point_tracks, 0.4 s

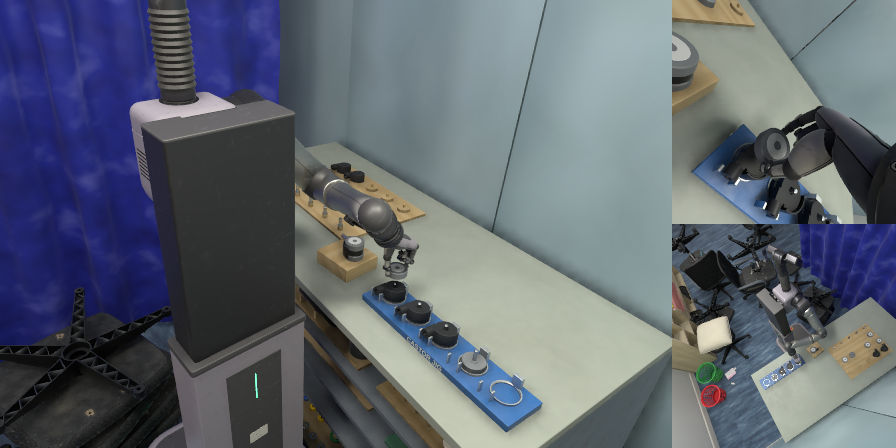R 143 101 1147, -4 85 52, 82 -27 51, 29, tips 12 10 105, 12 67 105, 5 37 53, -8 36 47. Base. Camera 763, 4 -86 -51
0: (402.5, 222.3, 1.085)
1: (388.6, 269.8, 1.135)
2: (404.6, 263.2, 1.160)
3: (0.012, 0.010, 0.105)
4: (0.012, 0.067, 0.105)
5: (0.005, 0.037, 0.053)
6: (-0.008, 0.036, 0.047)
base: (0.000, 0.000, 0.000)

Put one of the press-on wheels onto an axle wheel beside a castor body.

0: (402.0, 229.1, 1.081)
1: (390.5, 275.5, 1.134)
2: (401.7, 271.0, 1.151)
3: (0.013, 0.029, 0.102)
4: (0.014, 0.049, 0.102)
5: (0.005, 0.038, 0.053)
6: (-0.008, 0.036, 0.046)
